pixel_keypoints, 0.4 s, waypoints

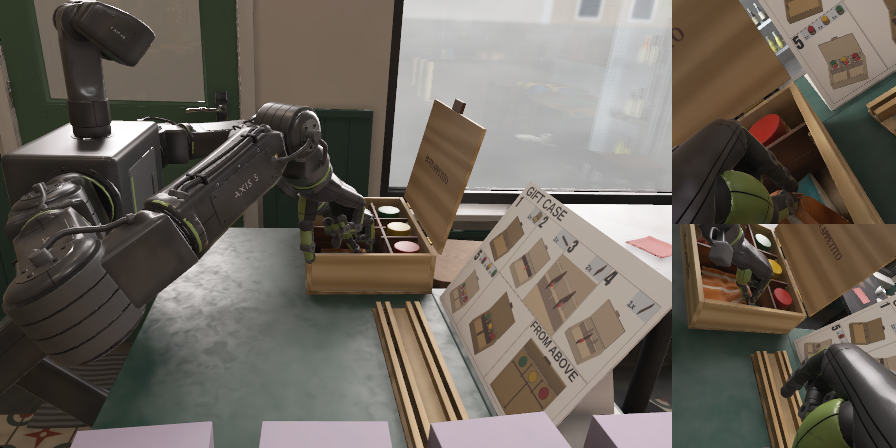R -19 35 767, -5 92 39, 59 -29 76, 32, tips 15 14 124, 15 79 125, 6 43 74, -10 40 66, -22 39 60. L 61 68 1101, 23 92 31, -97 23 1, 0, tips 13 -42 124, 18 -55 127, 6 -45 63, -10 -43 56, -22 -42 51. Base. Camera 1347, 4 -92 -38

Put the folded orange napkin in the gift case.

R490419500476541498498524502t500499500i500500500m499500499r500500499l500500500 L509378508520458504529455502t503482493i502523490m500501501r500500500l500500500
